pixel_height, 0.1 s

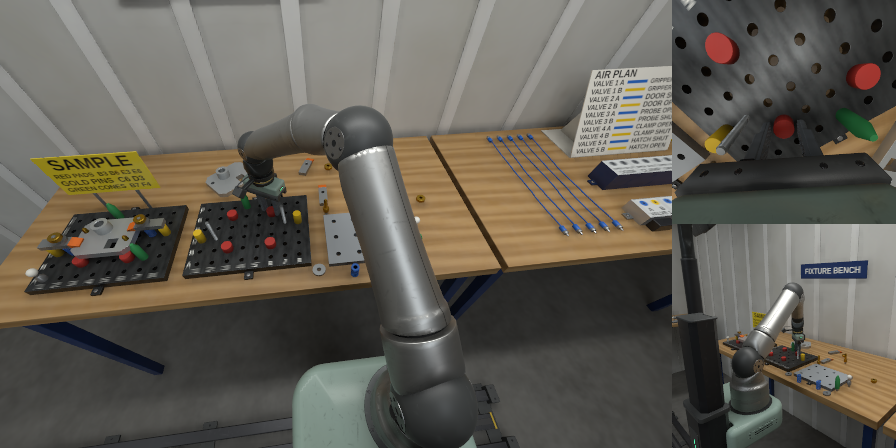R -201 622 562, 0 100 0, -92 0 40, 37. Base. Camera 665, 0 78 63, 100 0 0

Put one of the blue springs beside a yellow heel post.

R270199087
